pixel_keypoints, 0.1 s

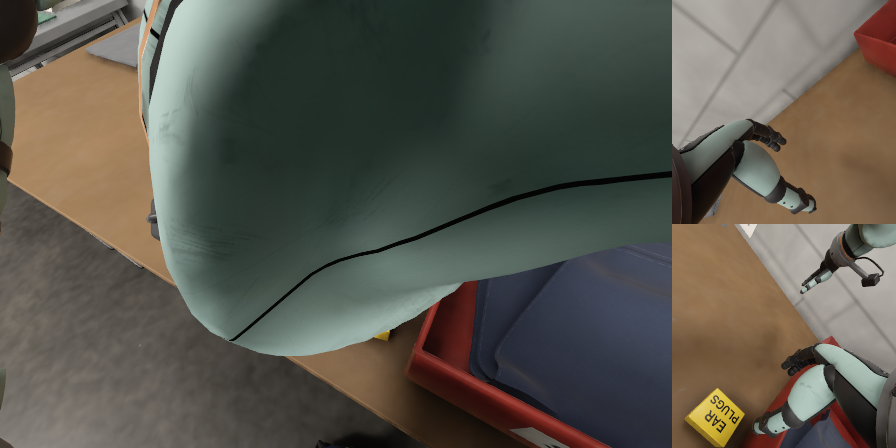R 39 4 262, 11 58 81, 29 -79 53, 69, tips 13 -1 104, 18 80 105, 3 80 105. L 36 -269 406, 2 58 82, -15 81 -57, 71, tips 12 3 105, 18 -81 105, 3 -81 105. Base. Head 17 34. Camera 1174, -10 -59 -80

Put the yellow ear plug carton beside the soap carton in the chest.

R532394582523607561544490544t500500500i500500500m500500500 L532084499523222503528181497t500500500i500500500m500500500 B500500500
